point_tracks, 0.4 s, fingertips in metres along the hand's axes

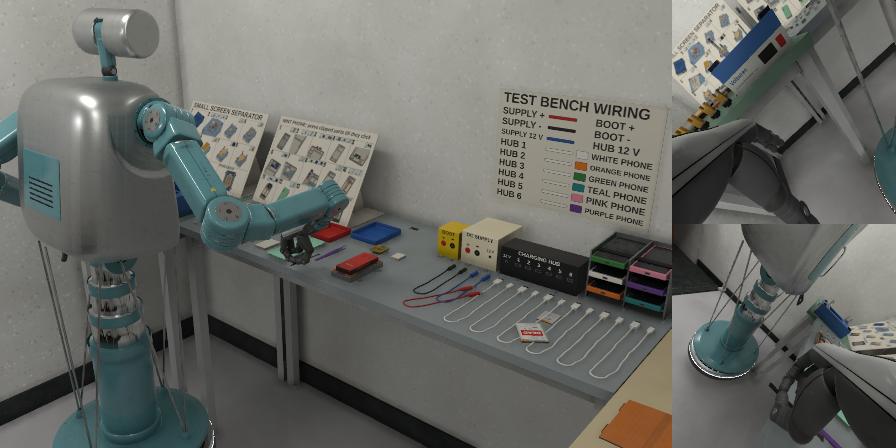R -100 103 1734, 1 94 35, -78 -21 59, 0, tips 18 38 106, 20 51 108, 7 44 64. L -784 87 2109, 1 93 36, -66 27 -70, 96, tips 15 12 123, 21 -106 124, 4 -106 125. Base. Camera 1543, -1 -93 -36
0: (294.1, 219.3, 1.692)
1: (298.5, 264.6, 1.728)
2: (292.7, 262.7, 1.740)
3 thumb: (0.018, 0.038, 0.106)
4 index: (0.020, 0.051, 0.108)
5 middle: (0.007, 0.044, 0.064)
10: (75.4, 214.6, 2.066)
11: (63.4, 256.9, 2.068)
12: (97.9, 245.6, 2.150)
13 thumb: (0.015, 0.012, 0.123)
14 index: (0.021, -0.106, 0.124)
15 middle: (0.004, -0.106, 0.125)
base: (0.000, 0.000, 0.000)

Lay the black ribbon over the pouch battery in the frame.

0: (288.6, 209.9, 1.705)
1: (293.2, 255.1, 1.741)
2: (287.5, 253.3, 1.753)
3 thumb: (0.019, 0.041, 0.104)
4 index: (0.020, 0.049, 0.106)
10: (75.4, 214.6, 2.066)
11: (63.4, 256.9, 2.068)
12: (97.9, 245.5, 2.150)
